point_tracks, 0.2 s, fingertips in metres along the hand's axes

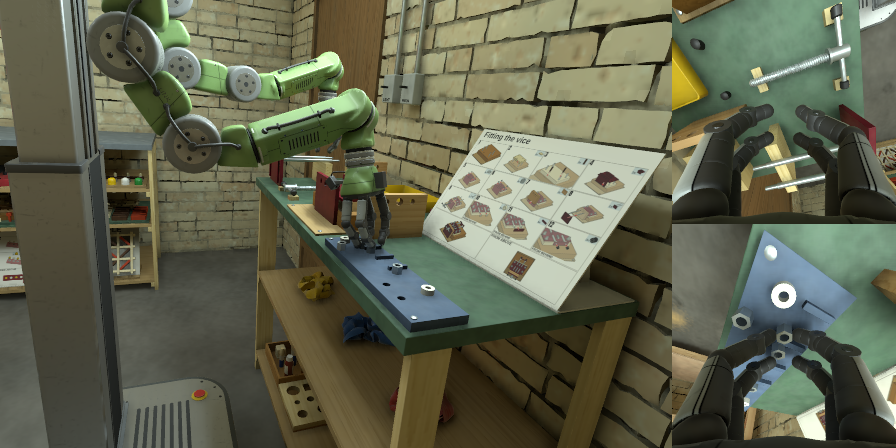R 67 32 828, 12 98 13, 61 -18 77, 16, tips 18 -15 146, 18 17 147, -18 17 147, -18 -18 146. L -41 -253 1357, -8 95 29, -100 -7 -4, 24, tips 18 20 147, 18 -20 147, -18 -20 147, -18 20 146. Base. Camera 1153, 8 -95 -29
0: (361.1, 180.1, 0.812)
1: (362.9, 240.7, 0.814)
2: (372.6, 237.1, 0.842)
3 thumb: (0.018, -0.015, 0.146)
4 index: (0.018, 0.017, 0.147)
5 middle: (-0.018, 0.017, 0.147)
6 ring: (-0.018, -0.018, 0.146)
10: (325.5, 110.1, 1.323)
11: (316.3, 146.7, 1.356)
12: (329.3, 147.8, 1.358)
13 thumb: (0.018, 0.020, 0.147)
14 index: (0.018, -0.020, 0.147)
15 middle: (-0.018, -0.020, 0.147)
16 ring: (-0.018, 0.020, 0.146)
base: (0.000, 0.000, 0.000)

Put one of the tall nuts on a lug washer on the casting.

0: (361.2, 180.9, 0.813)
1: (364.0, 241.1, 0.818)
2: (371.4, 238.3, 0.839)
3 thumb: (0.018, -0.010, 0.146)
4 index: (0.018, 0.012, 0.147)
5 middle: (-0.018, 0.013, 0.147)
6 ring: (-0.018, -0.013, 0.146)
10: (325.7, 110.1, 1.323)
11: (316.4, 146.8, 1.356)
12: (329.5, 147.8, 1.358)
16 ring: (-0.018, 0.020, 0.147)
